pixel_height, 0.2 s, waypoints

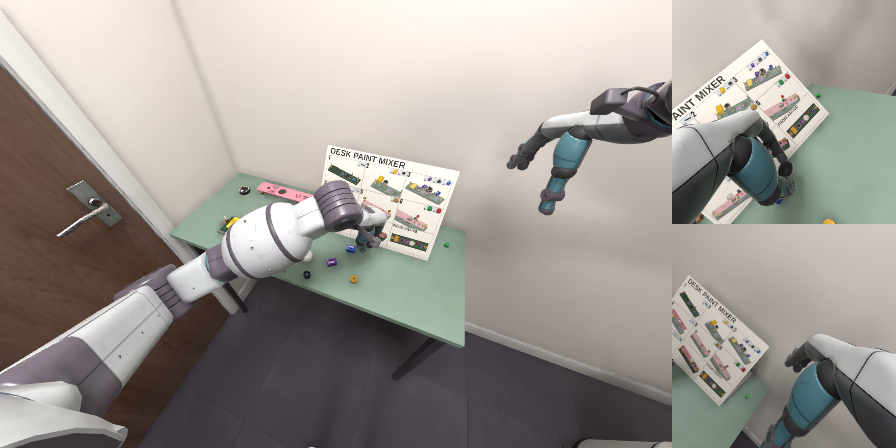R 393 276 367, 0 100 0, 16 0 99, 119, tips 21 -14 152, 30 130 154, 6 130 155. L 95 535 410, 0 100 1, -65 1 -76, 12, tips 22 -36 153, 24 -82 155, 8 -55 78. Base. Head 9 48. Camera 646, 0 74 67, 100 0 0

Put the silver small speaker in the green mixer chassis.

R530181371 L326231111500500500488t502484495i502516496m500500500 B500500500 E496502
